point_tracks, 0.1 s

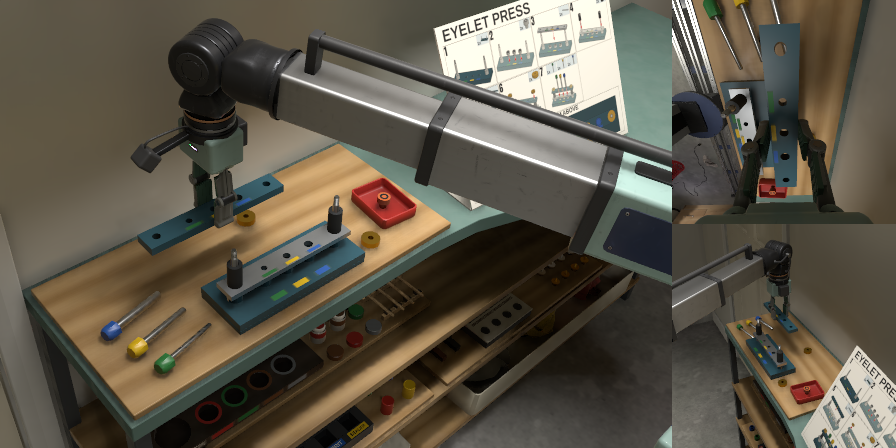R -165 -23 1075, -7 75 66, -67 -52 52, 34. Camera 842, 7 -75 -66
0: (209.7, 132.3, 0.996)
1: (224.3, 216.1, 1.061)
2: (200.8, 195.6, 1.089)

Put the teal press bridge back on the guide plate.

0: (261.9, 125.7, 0.981)
1: (271.5, 209.2, 1.049)
2: (251.0, 192.4, 1.072)
